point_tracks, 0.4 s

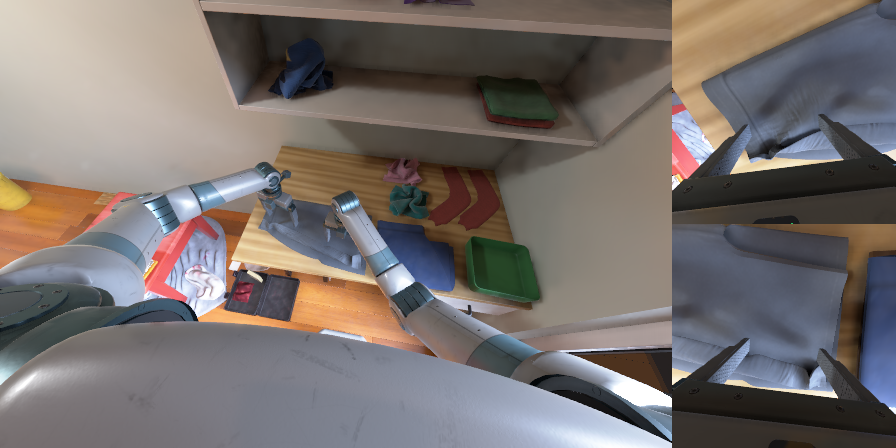R 30 77 902, 0 53 85, 94 29 -18, 120. L -230 -26 965, 0 52 85, 90 36 -22, 120. Base. Head 10 58. Camera 1642, 0 -53 -85
0: (343.3, 226.8, 0.800)
1: (326.2, 236.8, 0.915)
2: (359.2, 247.4, 0.889)
10: (275.3, 199.9, 0.863)
11: (295.6, 222.9, 0.950)
12: (267.9, 211.2, 0.981)
base: (0.000, 0.000, 0.000)
head: (0.174, 1.013)

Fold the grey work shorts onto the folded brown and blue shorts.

0: (343.0, 228.0, 0.806)
1: (326.0, 237.7, 0.920)
2: (358.8, 248.3, 0.895)
10: (275.6, 201.2, 0.869)
11: (295.8, 223.9, 0.956)
12: (268.2, 212.3, 0.987)
